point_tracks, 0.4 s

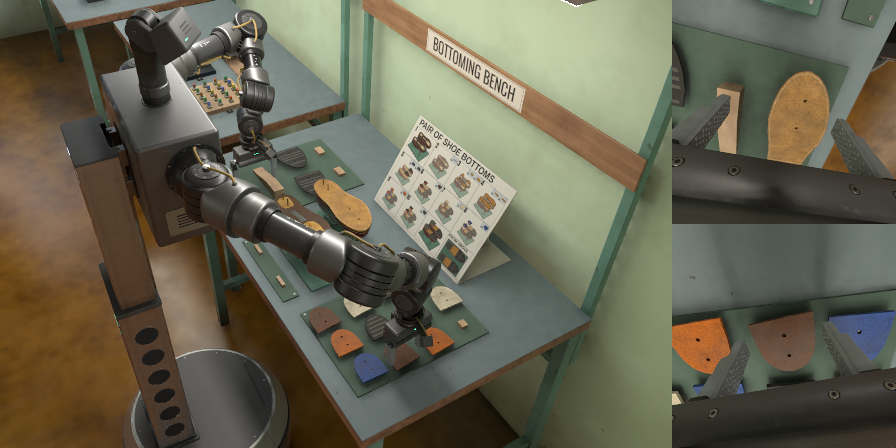R 168 310 1582, 0 75 66, -81 38 -44, 79. L -245 -139 1983, 0 75 66, -87 33 -37, 110. Base. Camera 1315, 0 -75 -66
0: (407.6, 317.7, 1.503)
1: (419.2, 340.6, 1.604)
2: (388.2, 359.8, 1.560)
10: (251.5, 145.0, 1.904)
11: (235.3, 184.2, 1.959)
12: (274.1, 171.3, 2.007)
base: (0.000, 0.000, 0.000)

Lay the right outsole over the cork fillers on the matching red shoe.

0: (407.7, 317.7, 1.503)
1: (419.2, 340.7, 1.604)
2: (388.2, 359.8, 1.560)
10: (236.4, 153.7, 1.953)
11: (220.9, 191.7, 2.008)
12: (259.1, 179.0, 2.056)
